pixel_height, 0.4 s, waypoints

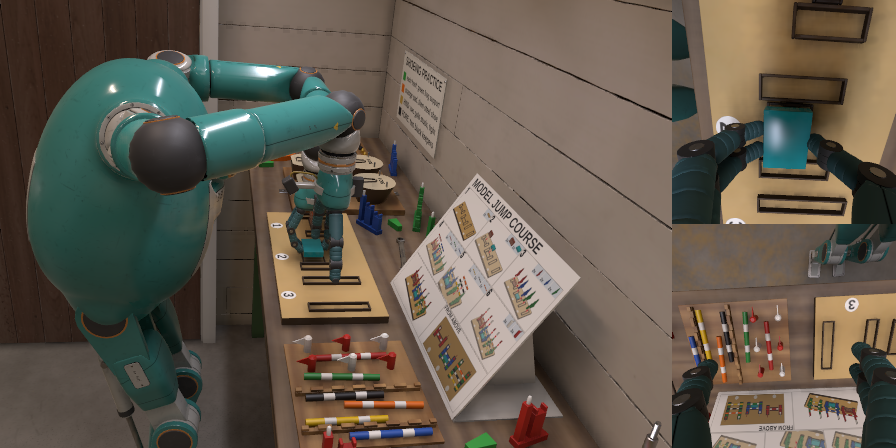R 30 484 923, 0 100 0, -16 0 99, 126, tips 0 -75 146, 12 74 147, -12 74 147. L 2 634 1236, 0 100 0, 99 0 17, 39, tips 0 30 145, 12 -26 146, -12 -26 147. Base. Camera 685, 4 42 90, 100 -9 0

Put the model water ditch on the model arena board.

R327250202t500500500i500500500m500500500 L311244048499500499486t500488497i500511497m500512497 B500500500
